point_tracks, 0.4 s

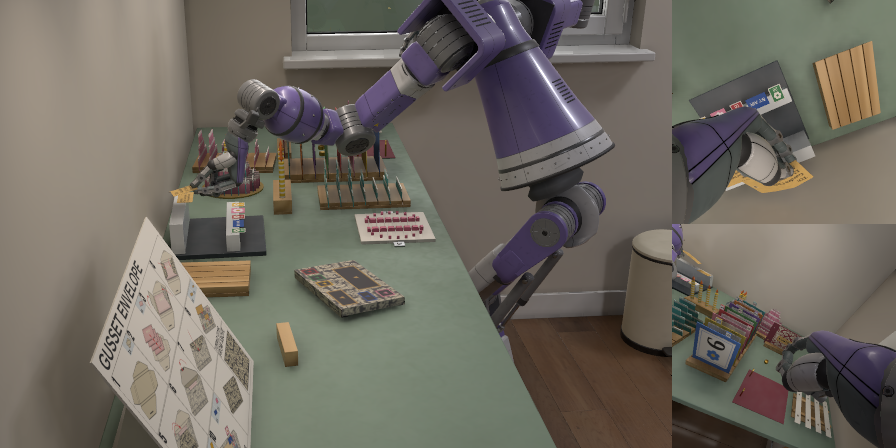R 246 -471 2360, -10 96 28, -100 -9 -3, 0, tips 33 78 94, 29 110 121, 5 40 64, -10 38 59. L -289 -79 1766, -87 47 -14, -36 -81 -46, 0, tips 14 -41 124, 24 -51 125, 6 -52 125, -10 -43 56. Base. Camera 730, -1 -93 -37
0: (428.2, 10.8, 2.327)
1: (426.3, 55.2, 2.360)
2: (419.2, 54.5, 2.360)
3: (0.033, 0.078, 0.094)
4: (0.029, 0.110, 0.121)
5: (0.005, 0.040, 0.064)
6: (-0.010, 0.038, 0.059)
10: (247.8, 159.3, 1.783)
11: (194.9, 181.5, 1.762)
12: (199.1, 189.5, 1.771)
13: (0.014, -0.041, 0.124)
14: (0.024, -0.051, 0.125)
15: (0.006, -0.052, 0.125)
16: (-0.010, -0.043, 0.056)
base: (0.000, 0.000, 0.000)

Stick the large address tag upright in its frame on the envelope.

0: (428.2, 10.8, 2.327)
1: (426.4, 55.1, 2.360)
2: (419.3, 54.4, 2.360)
3: (0.033, 0.078, 0.095)
4: (0.029, 0.111, 0.121)
10: (272.3, 156.3, 1.750)
11: (219.9, 181.5, 1.730)
12: (224.4, 189.3, 1.739)
13: (0.015, -0.053, 0.119)
14: (0.022, -0.045, 0.123)
15: (0.006, -0.046, 0.123)
